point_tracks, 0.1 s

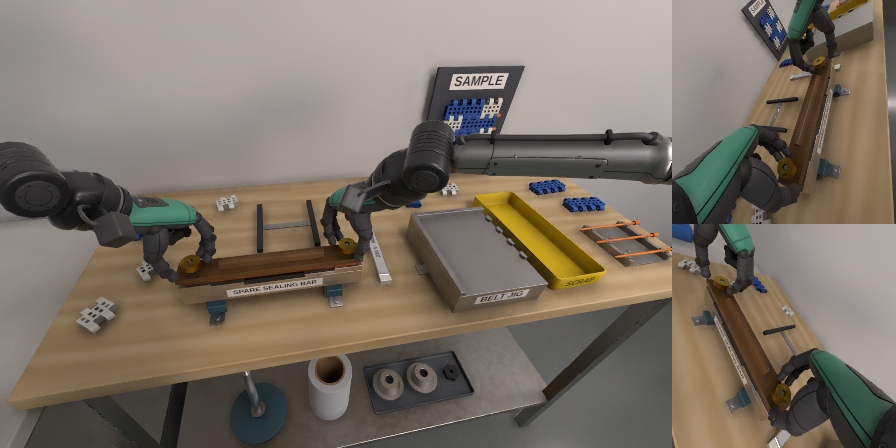R 18 34 515, -3 78 62, -67 -47 57, 39, tips 15 20 125, 24 73 126, 6 73 125, -10 41 66, -21 39 60. L -229 61 475, -3 77 63, -56 51 -66, 39, tips 15 -20 124, 24 -73 126, 6 -74 126, -10 -41 66, -22 -39 59. Base. Head -12 31. Camera 1299, 3 -78 -63
0: (349.7, 181.3, 0.441)
1: (358.1, 252.7, 0.498)
2: (334.1, 234.7, 0.532)
3: (0.015, 0.020, 0.125)
4: (0.024, 0.073, 0.126)
5: (0.006, 0.073, 0.125)
6: (-0.010, 0.041, 0.066)
7: (-0.021, 0.039, 0.060)
10: (162.4, 198.2, 0.399)
11: (170.1, 273.9, 0.456)
12: (203.2, 251.3, 0.495)
13: (0.015, -0.020, 0.124)
14: (0.024, -0.073, 0.126)
15: (0.006, -0.074, 0.126)
16: (-0.010, -0.041, 0.066)
17: (-0.022, -0.039, 0.059)
base: (0.000, 0.000, 0.000)
head: (-0.202, 0.549)

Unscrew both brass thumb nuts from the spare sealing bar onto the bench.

0: (350.0, 180.4, 0.441)
1: (352.9, 254.1, 0.494)
2: (339.2, 231.9, 0.537)
4: (0.023, 0.074, 0.125)
5: (0.006, 0.074, 0.125)
7: (-0.022, 0.040, 0.059)
10: (161.6, 197.4, 0.400)
11: (166.6, 269.3, 0.462)
12: (205.8, 253.7, 0.490)
13: (0.014, -0.019, 0.124)
14: (0.024, -0.073, 0.125)
17: (-0.021, -0.039, 0.060)
